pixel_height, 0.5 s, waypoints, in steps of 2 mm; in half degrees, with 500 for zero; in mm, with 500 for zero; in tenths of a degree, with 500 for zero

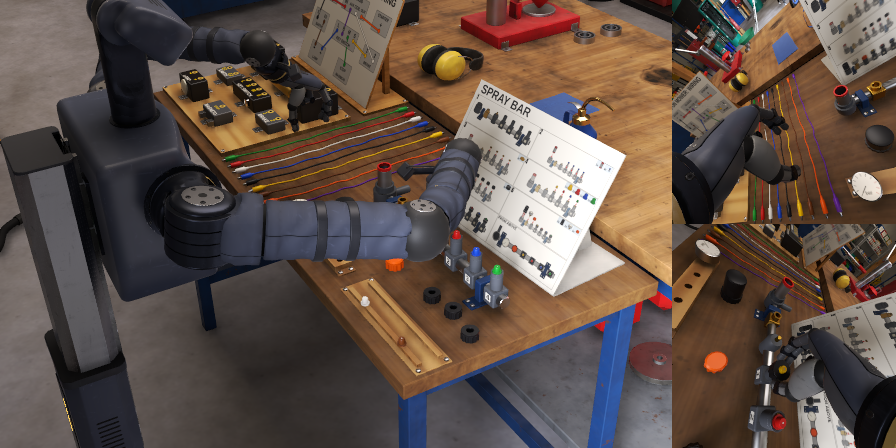R 156 1031 1575, -1 100 0, -15 0 99, 29, tips 14 24 125, 24 69 125, 7 68 125, -10 40 66, -21 39 60. L -103 923 1824, 0 100 0, -80 0 -61, 60, tips 15 -9 124, 24 -84 125, 6 -85 126, -10 -40 66, -21 -39 60. Base. Camera 1985, -3 55 84, 100 5 0

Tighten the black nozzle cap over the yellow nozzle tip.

R437218476500553499483t502519494i500492498m499492497r500500496l501500497 L309119531500500500499t500500500i500500500m500500500r500500500l499500499 B500500500
